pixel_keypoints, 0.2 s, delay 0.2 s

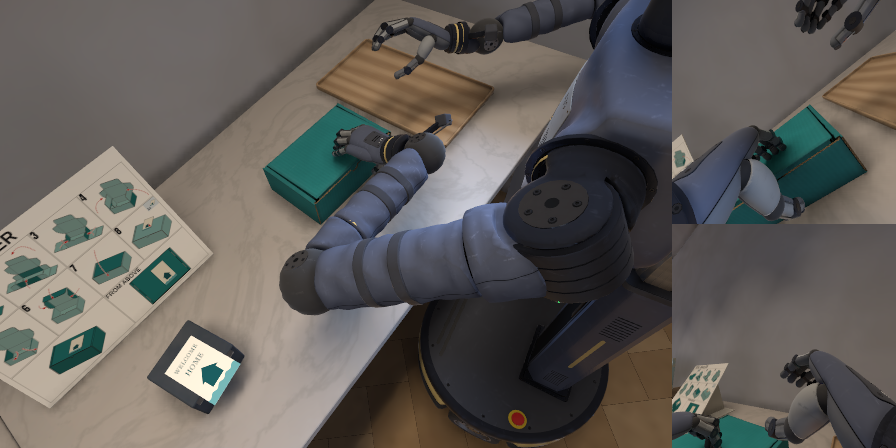R 113 -353 920, -76 64 15, -65 -70 -28, 58, tips 15 10 124, 21 83 125, 4 83 125, -12 84 121, -28 86 109. L 56 -148 950, -17 29 94, 73 68 -8, 72, tips 15 -5 124, 21 -90 125, 4 -93 124, -12 -89 121, -28 -91 109. Base. Camera 811, -13 -53 -84

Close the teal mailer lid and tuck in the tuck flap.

R594194500563277501539229499t500500500i500500500m500499500r500500500l500500500 L537346463538409466509370468t500502500i501501501m500507501r500498500l500498499 B500500500
